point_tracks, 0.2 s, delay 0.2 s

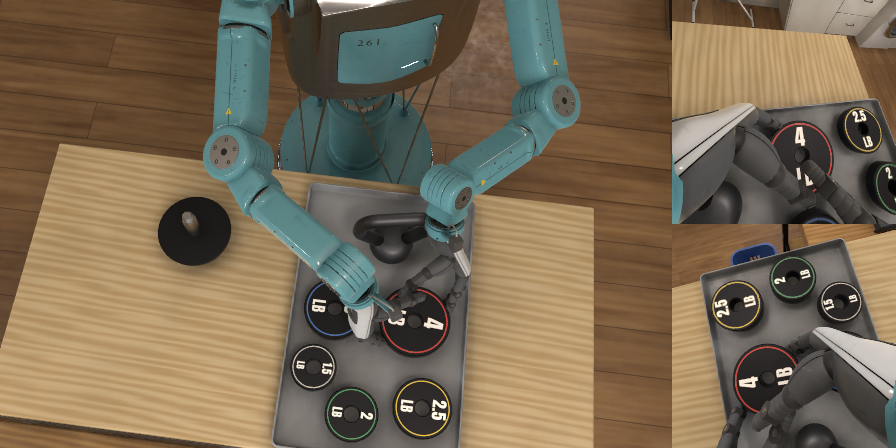R 113 165 1258, 74 6 67, -51 68 52, 96, tips 15 -11 124, 21 111 122, 4 111 124. L 162 133 1278, -53 79 31, -75 -26 -61, 96, tips 15 11 123, 21 -108 123, 4 -110 124. Base. Camera 1313, 1 -35 -94
0: (349.2, 319.1, 1.178)
1: (418.3, 296.0, 1.228)
2: (381.1, 336.8, 1.288)
3: (0.015, -0.011, 0.124)
4: (0.021, 0.111, 0.122)
5: (0.004, 0.111, 0.124)
10: (465.5, 245.5, 1.240)
11: (403.3, 291.3, 1.242)
12: (447.0, 304.4, 1.313)
13: (0.015, 0.011, 0.123)
14: (0.021, -0.108, 0.123)
15: (0.004, -0.110, 0.124)
base: (0.000, 0.000, 0.000)

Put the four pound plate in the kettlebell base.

0: (355.5, 318.3, 1.181)
1: (423.7, 293.6, 1.228)
2: (390.8, 332.4, 1.288)
3: (0.015, -0.011, 0.123)
4: (0.021, 0.092, 0.128)
5: (0.004, 0.092, 0.127)
10: (461.4, 247.9, 1.238)
11: (398.8, 291.6, 1.237)
12: (438.1, 306.7, 1.305)
14: (0.021, -0.095, 0.128)
15: (0.005, -0.092, 0.128)
